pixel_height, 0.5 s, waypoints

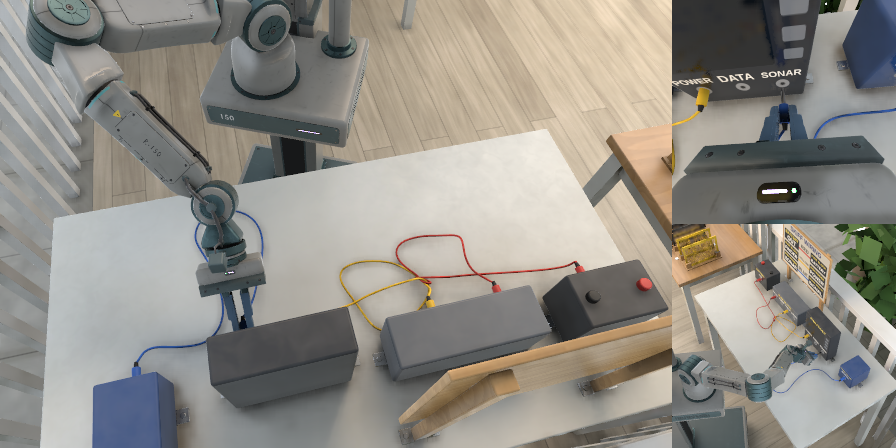R -147 820 255, 18 67 -73, -97 0 -23, 13. Base. Camera 875, 2 87 49, 100 -2 0

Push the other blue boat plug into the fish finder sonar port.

R244337055501501500487 B500500500
